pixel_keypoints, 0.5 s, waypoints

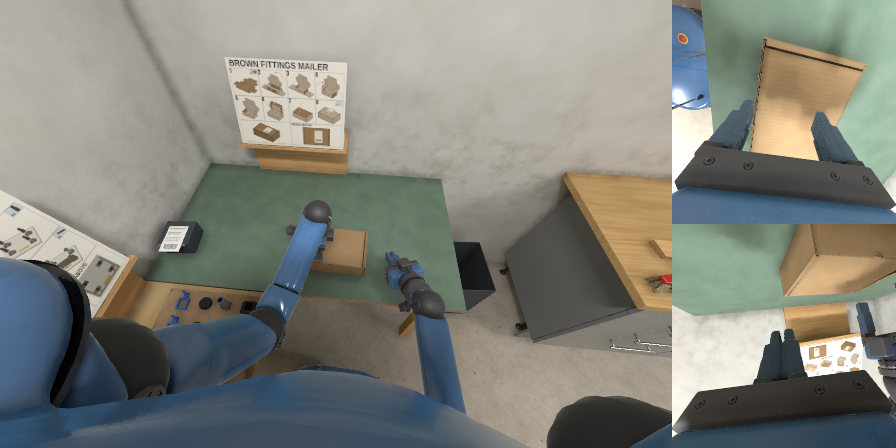R 173 105 804, -21 -40 89, -97 20 -14, 4. L -55 76 894, -2 47 88, 10 -88 47, 76. Base. Head 8 55. Camera 915, 0 -57 -82

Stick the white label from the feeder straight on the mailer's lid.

R571582502558546503549549501 L426496508431489504429528529 B500500500 E500500
